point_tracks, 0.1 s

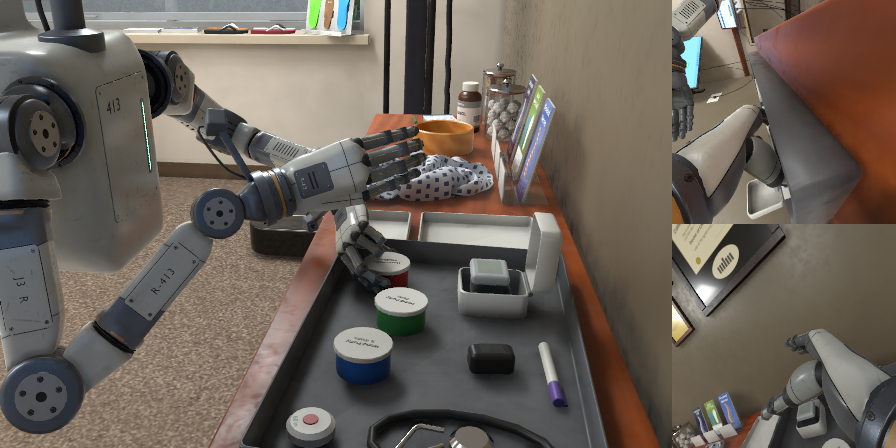R 48 -95 838, 57 -25 79, 76 -20 -61, 96, tips 15 -12 123, 21 106 124, 4 106 125, -13 107 122, -28 104 102. L 87 80 1076, 76 64 -10, 42 -35 84, 70, tips 14 -5 124, 23 -91 125, 6 -89 125, -10 -43 56, -22 -42 51. Camera 505, -1 -93 -38
0: (317.9, 165.6, 0.744)
1: (338.0, 160.3, 0.874)
2: (410.4, 136.2, 0.803)
3: (0.015, -0.012, 0.123)
4: (0.021, 0.106, 0.124)
5: (0.004, 0.106, 0.125)
6: (-0.013, 0.107, 0.122)
7: (-0.028, 0.104, 0.102)
10: (332.6, 224.9, 1.088)
11: (397.0, 260.7, 1.113)
12: (378.0, 283.5, 1.038)
13: (0.014, -0.005, 0.124)
14: (0.023, -0.091, 0.125)
15: (0.006, -0.089, 0.125)
16: (-0.010, -0.043, 0.056)
17: (-0.022, -0.042, 0.051)

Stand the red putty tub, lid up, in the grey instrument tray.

0: (317.9, 165.7, 0.744)
1: (338.0, 160.4, 0.874)
2: (410.4, 136.2, 0.803)
10: (332.6, 224.8, 1.088)
11: (398.5, 258.9, 1.119)
12: (376.4, 285.4, 1.032)
13: (0.015, 0.003, 0.124)
14: (0.023, -0.097, 0.125)
15: (0.006, -0.096, 0.125)
16: (-0.010, -0.041, 0.060)
17: (-0.021, -0.039, 0.055)
